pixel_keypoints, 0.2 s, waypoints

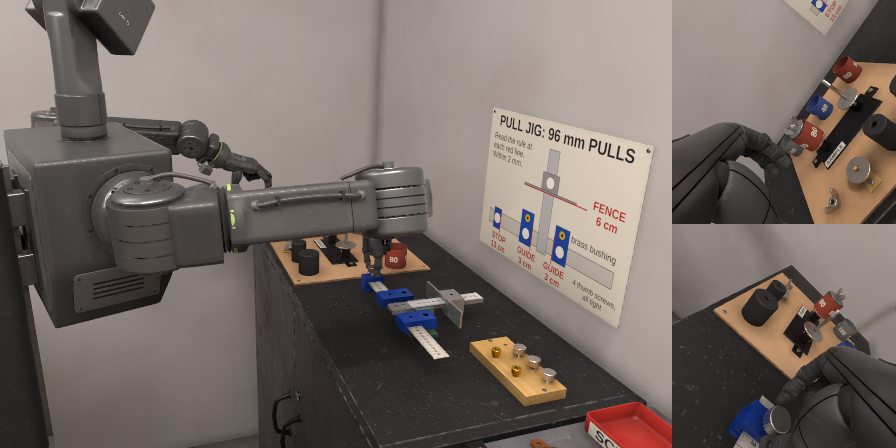R 77 91 1213, -2 95 33, -30 -32 90, 15, tips 11 21 105, 15 59 105, 6 38 59, -8 34 53, -18 34 47. L -204 -78 1443, 17 80 57, -94 30 -14, 53, tips 12 -6 104, 20 -72 105, 5 -72 106, -8 -34 56, -18 -33 50. Base. Camera 561, 2 -95 -33

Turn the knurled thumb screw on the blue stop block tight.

R538482501537566506534561495t491511499i510489499m500500499r500500499l500500500 L405389500402458499433444500t500501500i500500500m500500500l500500499 B500500500
